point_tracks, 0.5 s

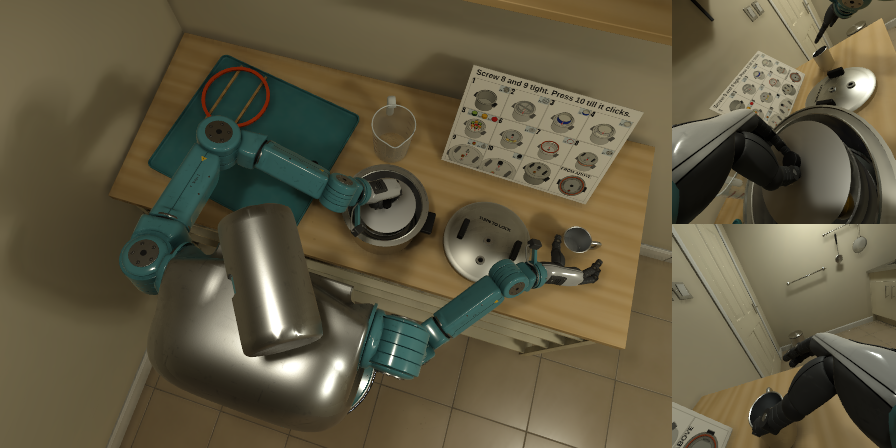R 588 68 1250, 57 -55 62, 79 57 -22, 92, tips 15 -7 124, 21 101 125, 4 100 125. L 130 -56 1305, 14 25 96, -88 47 0, 10, tips 15 -28 124, 15 -62 125, 7 -45 62. Base. Camera 1395, -5 -30 -95
0: (561.6, 281.2, 1.176)
1: (555.8, 237.6, 1.262)
2: (597.0, 264.5, 1.237)
3: (0.015, -0.007, 0.124)
4: (0.021, 0.101, 0.125)
5: (0.004, 0.100, 0.125)
10: (384.0, 186.0, 1.190)
11: (380.8, 203.8, 1.305)
12: (391.3, 198.2, 1.305)
13: (0.015, -0.028, 0.124)
14: (0.015, -0.062, 0.125)
15: (0.007, -0.045, 0.062)
base: (0.000, 0.000, 0.000)

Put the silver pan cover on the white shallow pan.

0: (561.7, 281.2, 1.176)
1: (555.8, 237.5, 1.262)
2: (597.2, 264.5, 1.237)
3: (0.015, -0.008, 0.124)
10: (380.2, 189.8, 1.205)
11: (379.6, 206.1, 1.321)
12: (386.4, 202.5, 1.320)
13: (0.017, -0.047, 0.118)
14: (0.018, -0.043, 0.118)
